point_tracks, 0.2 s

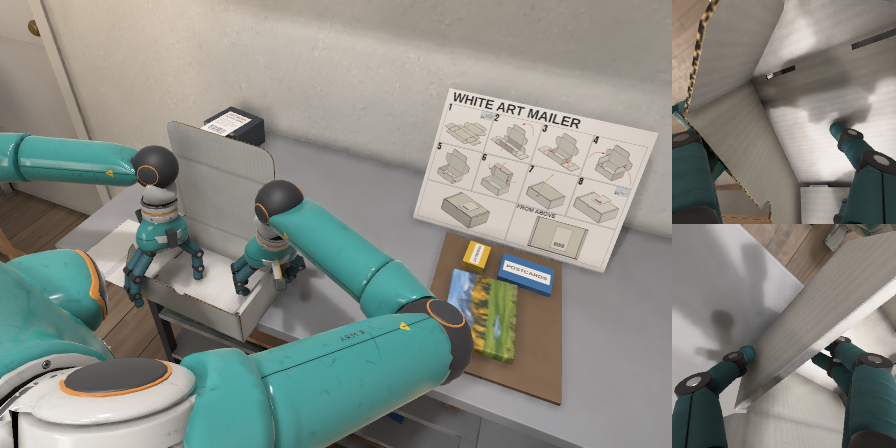R -131 107 863, -20 58 79, -93 13 -34, 63, tips 0 -41 145, 12 40 147, -12 39 147. L -314 113 860, -9 87 48, 72 -28 64, 104, tips 0 61 146, 12 -61 147, -12 -60 147. Base. Camera 1503, 5 -74 -67
0: (271.3, 245.2, 0.768)
1: (286.7, 276.3, 0.877)
2: (243.3, 283.9, 0.849)
3: (0.000, -0.041, 0.145)
4: (0.012, 0.040, 0.147)
5: (-0.012, 0.039, 0.147)
10: (161.3, 227.6, 0.803)
11: (197.4, 271.7, 0.900)
12: (134.3, 295.8, 0.820)
13: (0.000, 0.061, 0.146)
14: (0.012, -0.061, 0.147)
15: (-0.012, -0.060, 0.147)
base: (0.000, 0.000, 0.000)

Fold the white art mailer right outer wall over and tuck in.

0: (266.4, 245.8, 0.770)
1: (274.1, 282.4, 0.866)
2: (254.2, 284.5, 0.857)
3: (0.000, -0.013, 0.138)
4: (0.012, 0.017, 0.141)
5: (-0.012, 0.017, 0.142)
10: (164.3, 231.2, 0.813)
11: (198.7, 275.9, 0.910)
12: (132.4, 299.2, 0.823)
13: (0.000, 0.068, 0.145)
14: (0.012, -0.060, 0.147)
15: (-0.012, -0.060, 0.146)
